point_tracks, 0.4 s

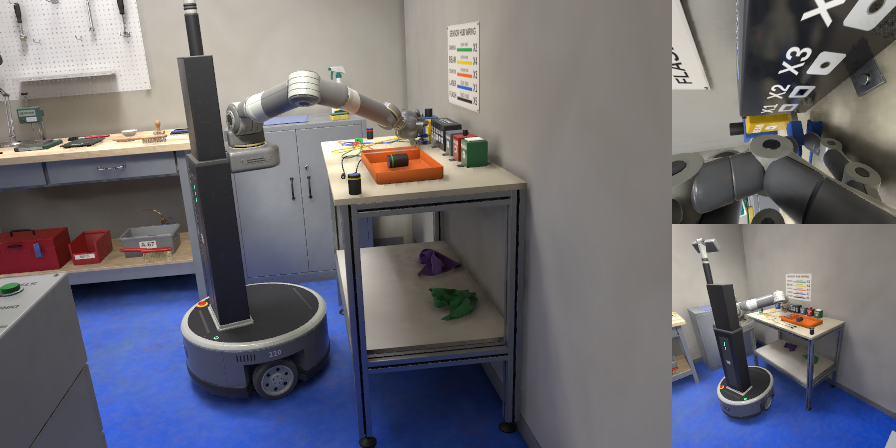R 348 -380 2314, 57 7 82, -13 99 1, 6, tips 0 3 166, 30 -52 60, 0 33 183, -30 -53 59. Base. Camera 1274, -8 -95 -30
0: (406.1, 124.1, 2.216)
1: (420.3, 127.0, 2.314)
2: (419.5, 133.4, 2.314)
3: (0.000, 0.003, 0.166)
4: (0.030, -0.052, 0.060)
5: (0.000, 0.033, 0.183)
6: (-0.030, -0.053, 0.059)
base: (0.000, 0.000, 0.000)

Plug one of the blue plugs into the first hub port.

0: (406.1, 121.5, 2.221)
1: (420.7, 126.8, 2.318)
2: (420.1, 131.6, 2.316)
3: (0.000, 0.016, 0.155)
4: (0.030, -0.051, 0.058)
5: (0.000, 0.007, 0.176)
6: (-0.030, -0.052, 0.057)
